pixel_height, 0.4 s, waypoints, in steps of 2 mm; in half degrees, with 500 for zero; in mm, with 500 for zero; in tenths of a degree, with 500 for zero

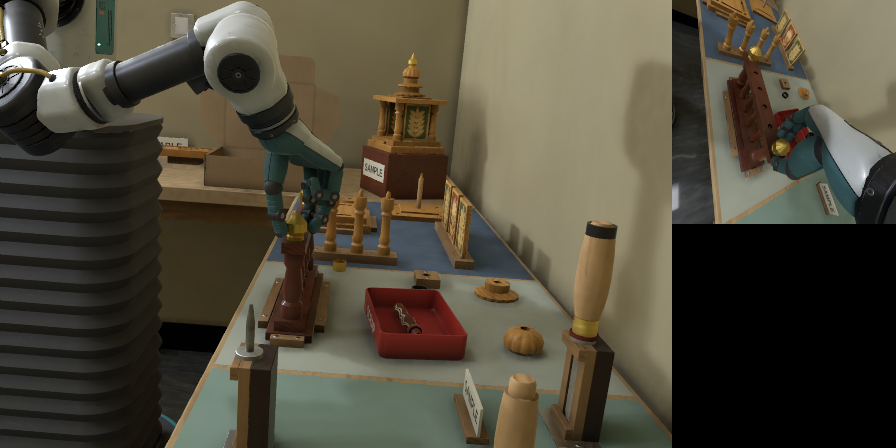R -39 187 774, 0 100 -1, 69 0 72, 30, tips 15 24 124, 24 69 125, 6 70 125, -10 40 66, -22 39 60. Base. Camera 1117, 2 23 97, 100 -7 0

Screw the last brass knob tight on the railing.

R295222465501452500478t500506499i500494500m500493500r500500499l500500500 B500500500
